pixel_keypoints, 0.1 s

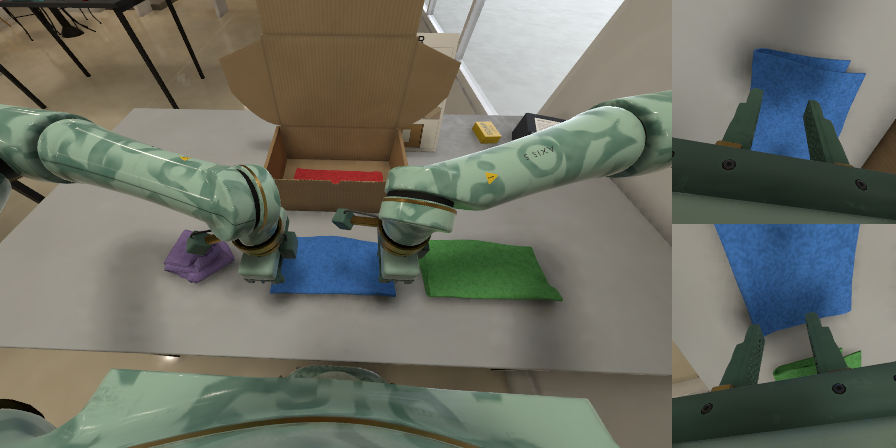R 92 78 428, 0 50 87, 5 -87 50, 41. L -106 79 429, 1 50 87, 5 -86 50, 41. Base. Head 3 56. Camera 476, 0 -56 -83

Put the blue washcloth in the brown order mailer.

R559552529546608525544562522 L427550530448562522442607523 B500500500
